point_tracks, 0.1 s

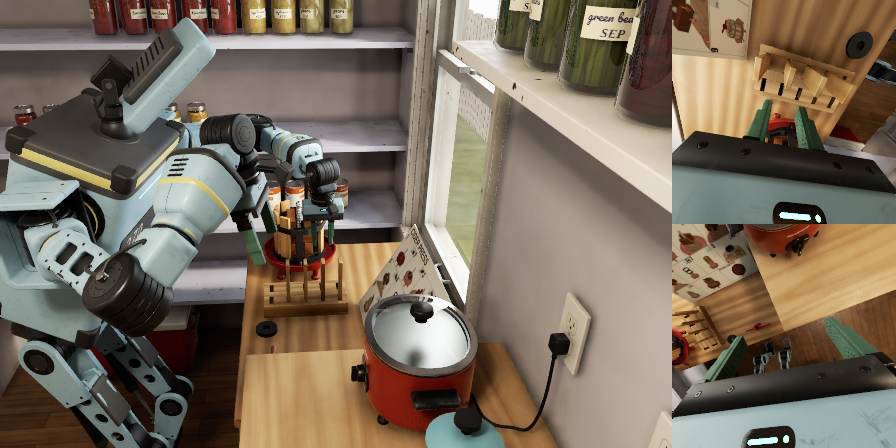R -130 33 1056, 25 87 43, -8 46 -89, 110. L -38 46 1635, -1 90 45, -99 5 -12, 33. Base. Camera 1004, 1 -89 -46
0: (243.3, 181.8, 1.005)
1: (270.1, 224.5, 1.114)
2: (257.0, 258.9, 0.998)
10: (321.5, 200.8, 1.582)
11: (312.1, 239.9, 1.632)
12: (330.8, 238.9, 1.639)
base: (0.000, 0.000, 0.000)

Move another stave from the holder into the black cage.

0: (243.2, 181.7, 1.005)
1: (270.1, 224.4, 1.114)
2: (257.0, 258.8, 0.998)
10: (322.4, 214.6, 1.566)
11: (312.7, 253.4, 1.617)
12: (331.7, 252.7, 1.622)
